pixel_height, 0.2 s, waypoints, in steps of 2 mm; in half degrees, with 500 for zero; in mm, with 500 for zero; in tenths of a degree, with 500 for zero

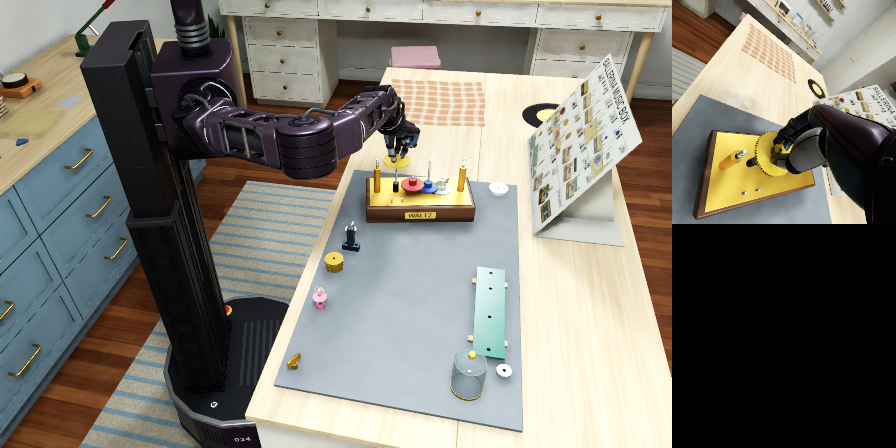R 107 667 1042, 0 100 0, 60 0 80, 9, tips 12 29 105, 20 50 106, 5 51 105, -9 36 47, -18 35 42. Base. Camera 1704, -3 64 77, 100 5 0

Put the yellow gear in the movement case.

R396157515500500500491t503515495i498490496m500494497r500499500l500500500 B500500500
